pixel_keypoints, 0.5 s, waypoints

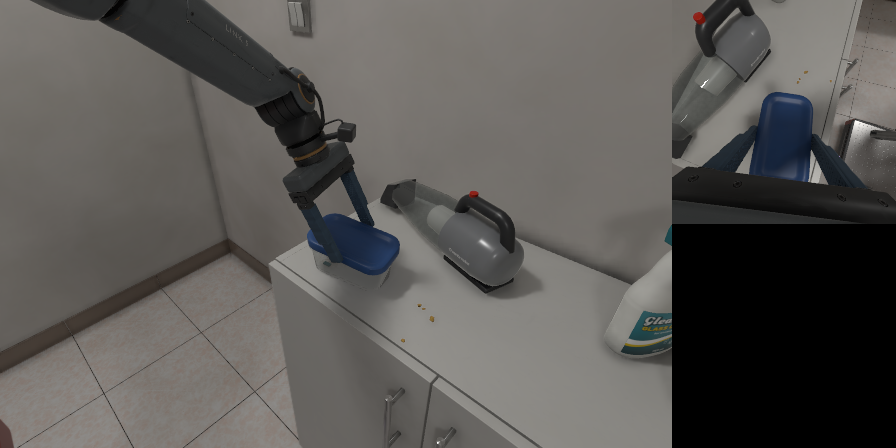R 29 25 740, 40 82 41, -57 58 -59, 97. Camera 519, -4 -83 -56

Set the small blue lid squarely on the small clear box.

R487434526528496514496543515
